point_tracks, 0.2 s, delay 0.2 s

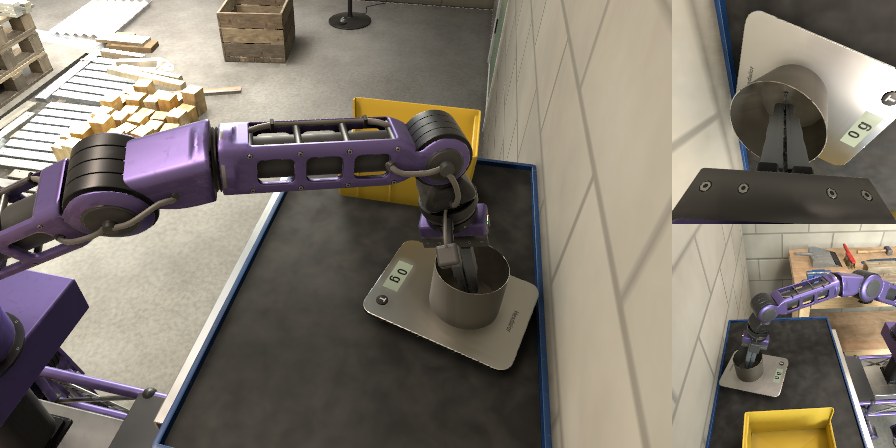R 187 84 741, 32 69 65, -92 4 40, 1. Camera 621, -2 -74 -68
0: (453.2, 223.8, 0.663)
1: (475.3, 282.7, 0.736)
2: (460.0, 282.7, 0.745)

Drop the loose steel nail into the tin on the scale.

0: (453.8, 229.4, 0.669)
1: (476.0, 287.1, 0.743)
2: (461.7, 287.1, 0.751)
